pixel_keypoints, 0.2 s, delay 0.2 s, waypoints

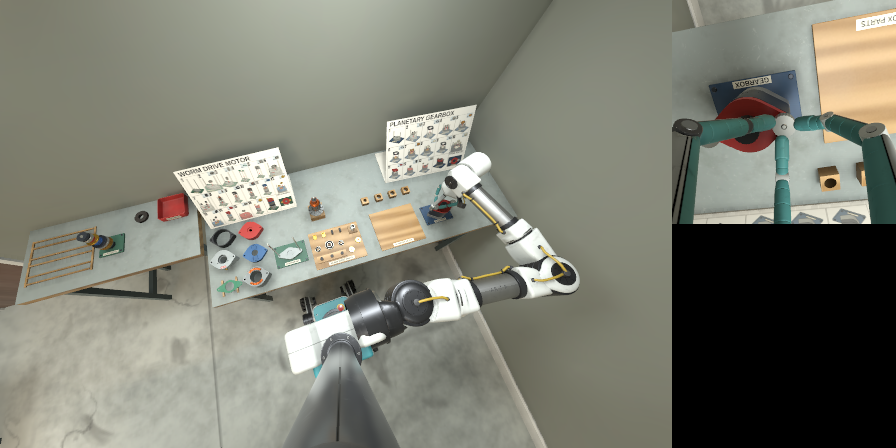R 448 -81 1000, 1 35 94, -92 -37 15, 18, tips 0 -17 197, 13 11 198, -12 4 197. Base. Camera 1010, 0 -36 -93

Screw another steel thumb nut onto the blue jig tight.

R611453504599476502597469505t500502500i496495499m505502500 B500501500
